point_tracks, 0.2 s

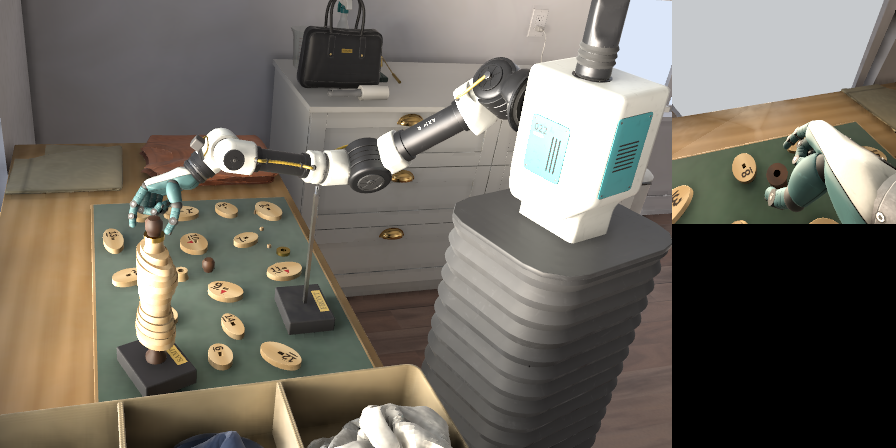R -384 2 1447, -22 96 -16, -97 -19 14, 42, tips 15 8 124, 15 86 125, 6 44 74, -10 40 66, -21 39 60. Base. Camera 822, 11 -87 -47
0: (165.0, 168.9, 1.466)
1: (164.2, 226.7, 1.442)
2: (136.4, 220.9, 1.451)
3: (0.015, 0.008, 0.124)
4: (0.015, 0.086, 0.125)
5: (0.006, 0.044, 0.074)
6: (-0.010, 0.040, 0.066)
7: (-0.021, 0.039, 0.060)
base: (0.000, 0.000, 0.000)

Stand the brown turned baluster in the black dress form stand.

0: (163.6, 181.0, 1.474)
1: (161.1, 238.3, 1.451)
2: (137.0, 233.2, 1.459)
3: (0.015, 0.013, 0.124)
4: (0.015, 0.082, 0.125)
7: (-0.021, 0.039, 0.059)
